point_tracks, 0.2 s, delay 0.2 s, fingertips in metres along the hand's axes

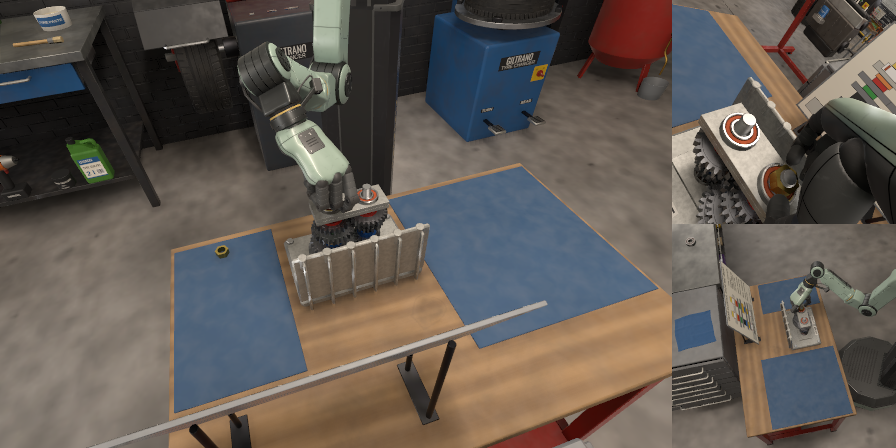R -13 -42 739, 4 70 71, 66 51 -55, 22, tips 22 28 129, 23 85 130, 8 53 90, -13 49 80. Base. Camera 666, -6 -71 -70
0: (324.3, 149.8, 0.653)
1: (321.3, 196.4, 0.750)
2: (335.4, 206.9, 0.727)
3 thumb: (0.022, 0.028, 0.129)
4 index: (0.023, 0.085, 0.130)
5 middle: (0.008, 0.053, 0.090)
6 ring: (-0.013, 0.049, 0.080)
base: (0.000, 0.000, 0.000)

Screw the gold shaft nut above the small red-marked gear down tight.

0: (324.4, 150.4, 0.653)
1: (322.2, 197.5, 0.749)
2: (334.5, 206.7, 0.729)
3 thumb: (0.022, 0.033, 0.129)
4 index: (0.023, 0.081, 0.131)
